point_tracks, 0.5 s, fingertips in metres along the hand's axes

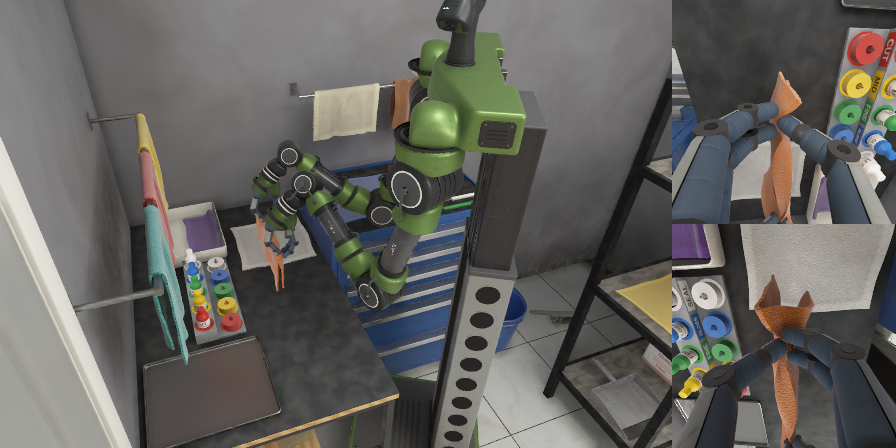R -229 -20 1606, -9 83 56, 92 -14 36, 0, tips 0 -5 144, 12 7 146, -12 10 145. L -166 82 1465, -9 83 56, -95 9 -28, 0, tips 0 2 144, 12 -13 146, -12 -13 146. Base. Camera 1104, 0 -82 -58
0: (265.1, 184.8, 1.539)
1: (261.7, 217.3, 1.602)
2: (267.7, 216.5, 1.609)
3 thumb: (0.000, -0.005, 0.144)
4 index: (0.012, 0.007, 0.146)
5 middle: (-0.012, 0.010, 0.145)
10: (280.1, 216.9, 1.399)
11: (275.5, 250.9, 1.463)
12: (282.2, 250.2, 1.468)
13 thumb: (0.000, 0.002, 0.144)
14 index: (0.012, -0.013, 0.146)
15 middle: (-0.012, -0.013, 0.146)
base: (0.000, 0.000, 0.000)

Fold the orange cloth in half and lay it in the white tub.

0: (251.9, 172.0, 1.591)
1: (246.1, 203.6, 1.653)
2: (252.0, 203.4, 1.660)
3 thumb: (0.000, 0.023, 0.125)
4 index: (0.012, -0.017, 0.132)
5 middle: (-0.012, -0.012, 0.134)
10: (265.4, 201.5, 1.451)
11: (258.3, 234.7, 1.512)
12: (264.8, 234.7, 1.518)
13 thumb: (0.000, -0.026, 0.123)
14 index: (0.012, 0.013, 0.133)
15 middle: (-0.012, 0.012, 0.134)
